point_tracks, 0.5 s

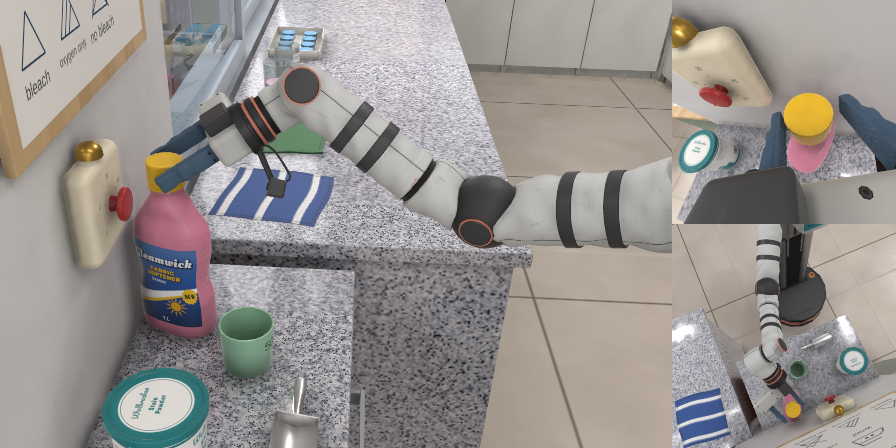R -217 -57 920, -85 53 4, -28 -51 81, 64. Camera 684, 3 -86 -51
0: (244.4, 128.2, 0.915)
1: (168.7, 194.0, 0.885)
2: (162.8, 163.9, 0.954)

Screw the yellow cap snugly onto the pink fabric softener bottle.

0: (244.1, 130.1, 0.913)
1: (166.0, 189.6, 0.898)
2: (164.4, 168.9, 0.947)
